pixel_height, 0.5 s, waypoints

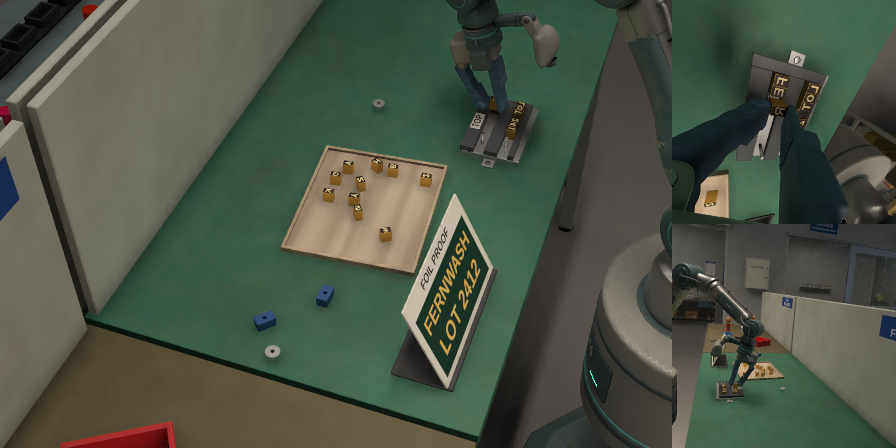R 275 1170 1500, 27 96 -12, 89 -30 -35, 18. Base. Camera 1225, -2 70 71, 100 3 0

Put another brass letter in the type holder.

R497108038500500500492 B500500500
